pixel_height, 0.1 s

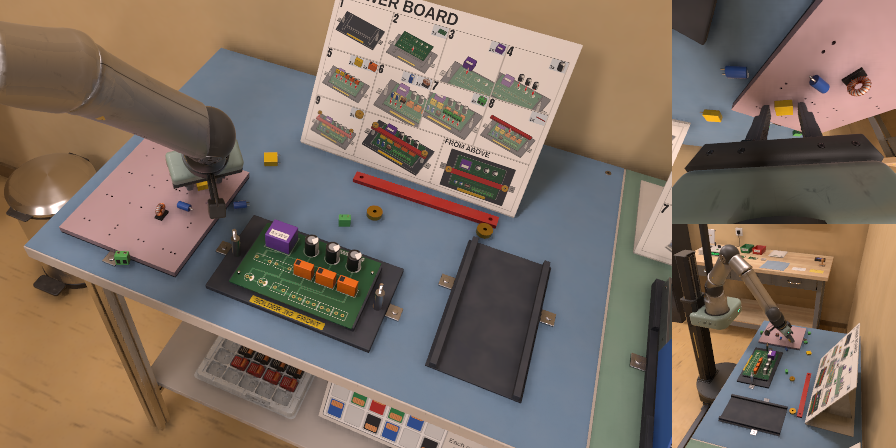R -186 740 723, -19 87 46, -92 1 -38, 39. Base. Camera 760, 4 76 65, 100 -6 0

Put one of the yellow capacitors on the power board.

R203179020500500500461
